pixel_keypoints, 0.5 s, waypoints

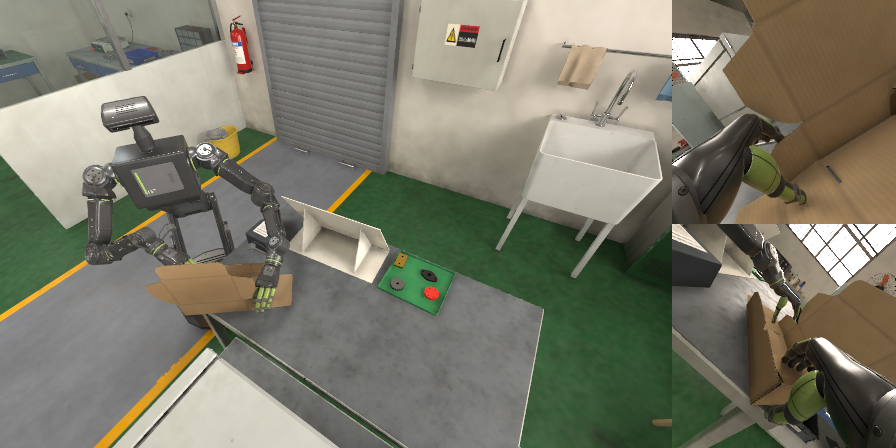R -563 198 1217, 30 82 49, 87 -2 -49, 70, tips 15 4 124, 21 89 125, 5 89 125, -12 90 121, -28 92 108. L -281 284 1139, -21 95 22, 6 -21 98, 71, tips 14 5 125, 22 -60 125, 4 -101 125, -13 -101 122, -28 -100 104. Base. Camera 1825, -3 -73 -69

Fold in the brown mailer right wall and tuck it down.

R347542500352579490362587484t500500500i501501500m500498500r500500500l500500500 L428573512427609515419628506t497505498i500501500m500500500r500500500l500500500 B500501499
